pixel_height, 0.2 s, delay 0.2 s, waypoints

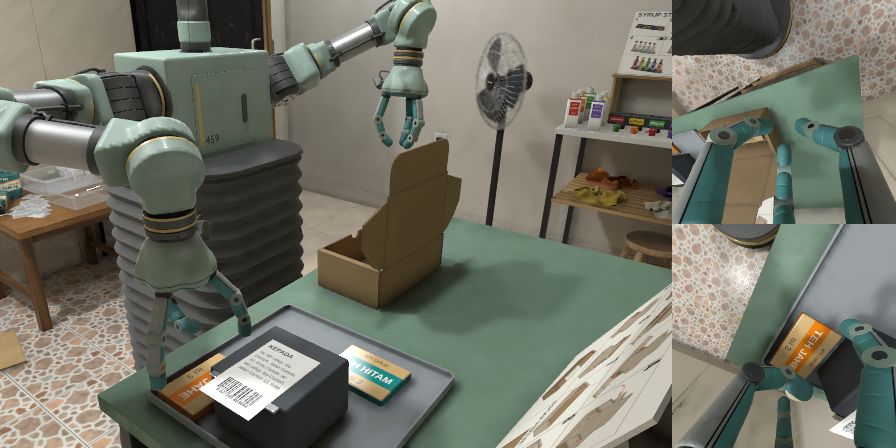R -192 389 561, 0 100 0, 79 1 -61, 100, tips 0 21 112, 66 38 147, -66 38 147. L 135 247 1074, -7 99 -12, 45 14 88, 29, tips 0 23 147, 19 -11 147, -20 -11 147. Base. Camera 454, 0 38 93, 100 -1 0

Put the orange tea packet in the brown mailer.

R184349049499500500499t500500501i500500500m500500500 L399139207500501499501t500500500i500500500m499500500 B500501500
